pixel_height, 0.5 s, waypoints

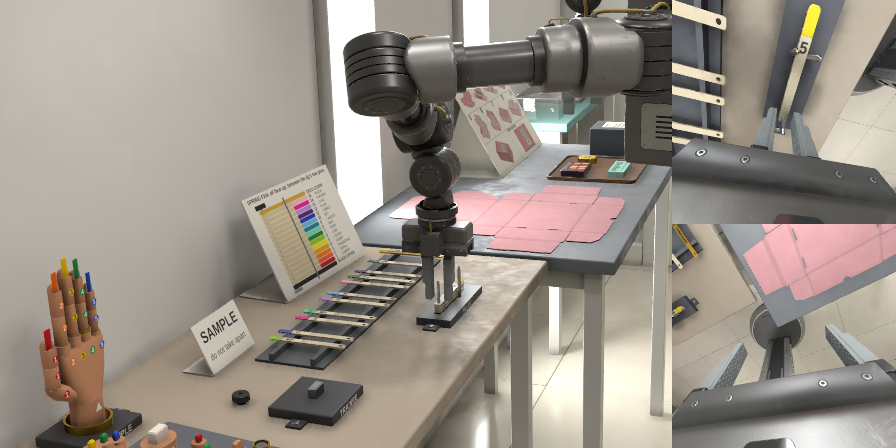R 456 369 2036, 0 100 0, 61 0 79, 110. L 140 615 1691, 0 100 0, 92 0 -38, 21. Camera 665, -2 28 96, 100 6 0

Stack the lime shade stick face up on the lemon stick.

R582102296500500500500 L416275090500439500500
